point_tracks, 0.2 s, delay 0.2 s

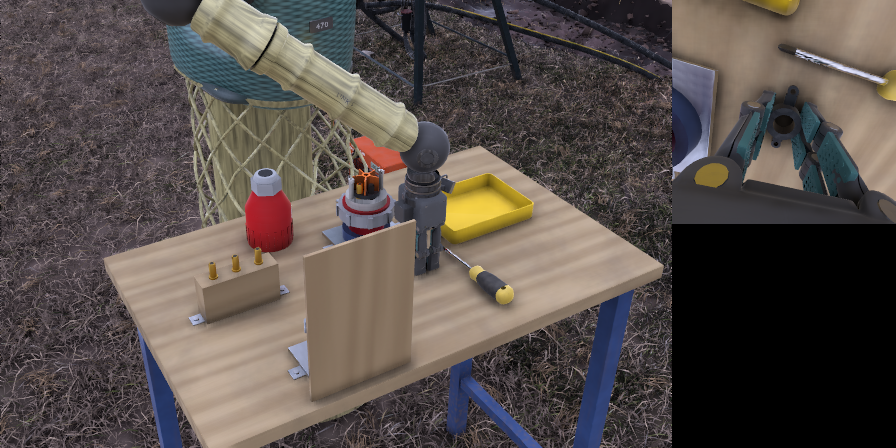R 156 62 1542, 2 84 55, 48 47 -74, 31. Base. Camera 913, -2 -84 -54
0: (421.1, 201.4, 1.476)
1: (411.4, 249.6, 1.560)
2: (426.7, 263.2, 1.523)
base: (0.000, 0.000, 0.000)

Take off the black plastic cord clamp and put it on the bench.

0: (420.4, 202.0, 1.477)
1: (408.6, 248.1, 1.567)
2: (428.3, 265.9, 1.518)
